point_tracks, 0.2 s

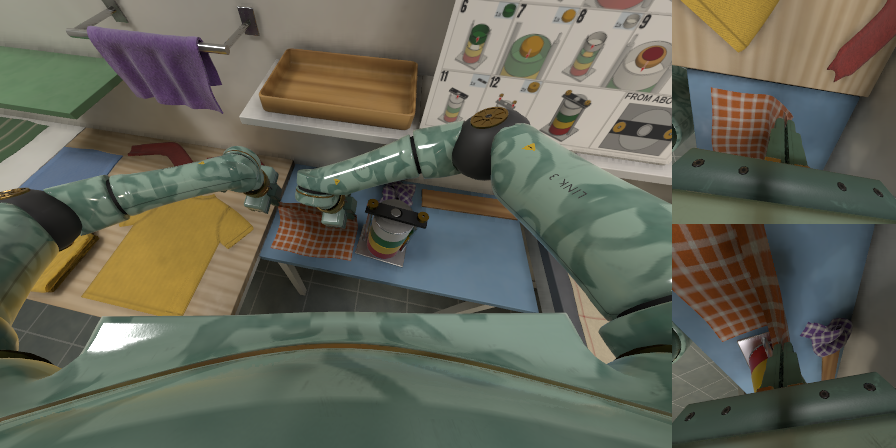R 40 -27 636, 39 22 89, 16 -97 17, 2. L -179 -67 661, 9 21 97, 21 -96 19, 2. Base. Camera 662, 0 -48 -88
0: (332.3, 200.2, 0.528)
1: (348.4, 217.3, 0.634)
2: (349.6, 209.8, 0.638)
10: (256.9, 184.9, 0.545)
11: (275.4, 196.7, 0.663)
12: (273.4, 203.7, 0.659)
base: (0.000, 0.000, 0.000)

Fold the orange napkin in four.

0: (333.0, 199.3, 0.544)
1: (349.0, 215.4, 0.650)
2: (350.0, 208.8, 0.653)
10: (260.2, 185.0, 0.560)
11: (277.3, 195.9, 0.679)
12: (275.6, 202.1, 0.676)
